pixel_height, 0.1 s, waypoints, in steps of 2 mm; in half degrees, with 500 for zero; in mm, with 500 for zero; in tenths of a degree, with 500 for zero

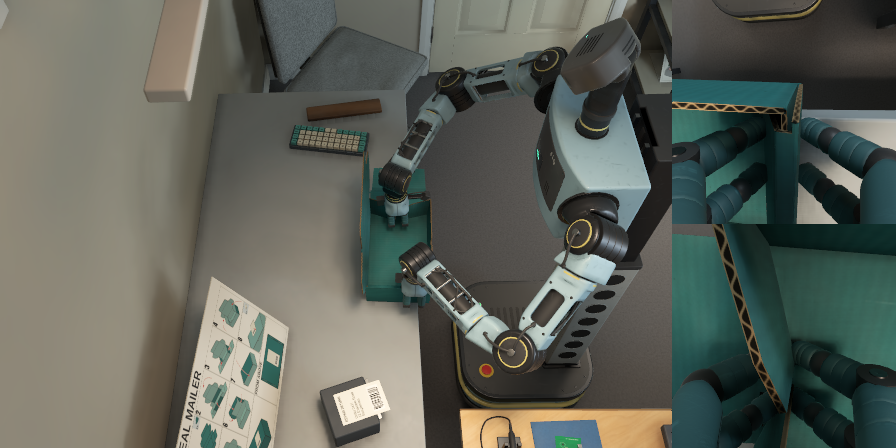R 99 1592 1069, 6 99 13, 4 13 -99, 0, tips 19 -3 127, 19 11 130, -19 8 128, -19 -8 125. L 127 1571 815, 1 99 13, -6 13 -99, 19, tips 18 17 130, 19 -18 129, -19 -18 129, -19 16 130. Base. Camera 2409, -4 83 55, 100 5 0

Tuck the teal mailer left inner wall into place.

R396217406500500499500t500517489i500486496m500496499r500512494 L412292418500500500485t500487495i500518494m500517493r500478490 B500500500
